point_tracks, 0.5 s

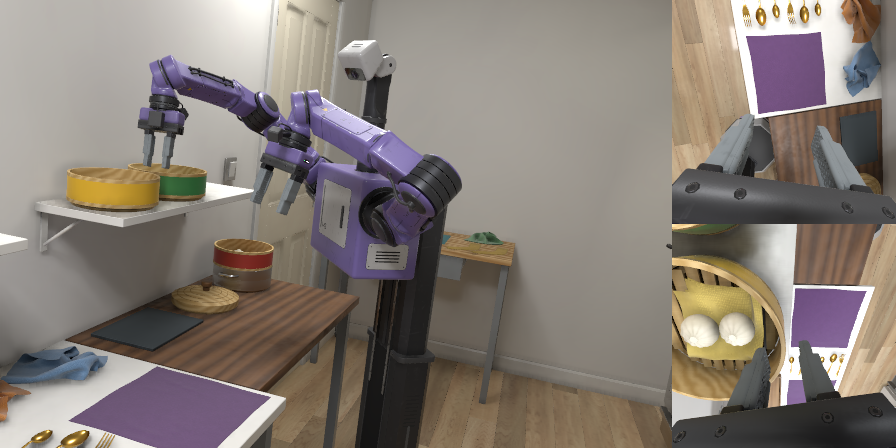R -424 -146 1478, -13 99 1, 99 13 -8, 34. L -138 -44 1306, -37 93 2, -78 -33 53, 64. Base. Camera 1457, 11 -98 -18
0: (162.1, 110.9, 1.477)
1: (144.8, 160.0, 1.480)
2: (166.8, 162.7, 1.476)
10: (290.2, 148.5, 1.304)
11: (254.5, 195.9, 1.329)
12: (283.9, 208.3, 1.284)
base: (0.000, 0.000, 0.000)

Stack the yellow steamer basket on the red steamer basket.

0: (159.3, 125.2, 1.472)
1: (143.3, 174.5, 1.477)
2: (161.3, 177.0, 1.469)
10: (290.2, 148.5, 1.304)
11: (254.5, 195.8, 1.329)
12: (283.9, 208.3, 1.284)
base: (0.000, 0.000, 0.001)
